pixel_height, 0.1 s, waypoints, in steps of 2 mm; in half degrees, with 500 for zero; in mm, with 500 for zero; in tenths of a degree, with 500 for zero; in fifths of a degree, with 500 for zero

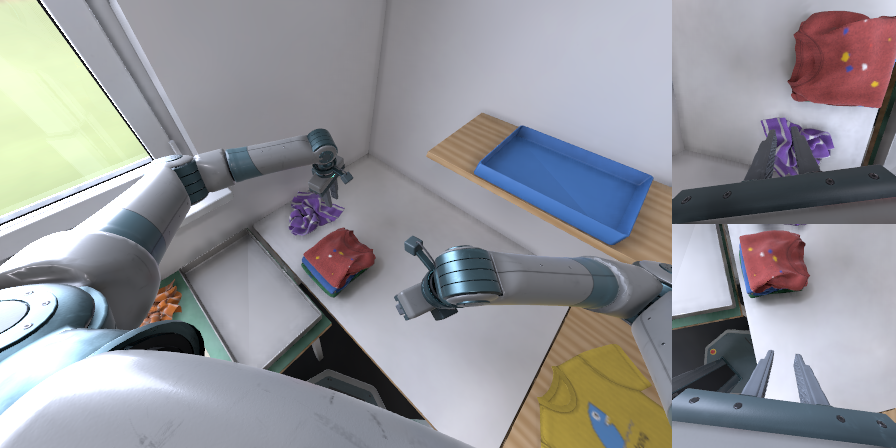R 173 570 201, -3 98 19, 92 -4 39, 37. L -15 632 596, 9 98 20, -54 21 -81, 28. Base. Head 18 52. Camera 1594, 0 79 61, 100 0 0

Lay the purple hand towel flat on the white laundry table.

R409304512 L331198479501510503500 B500500501 E501499
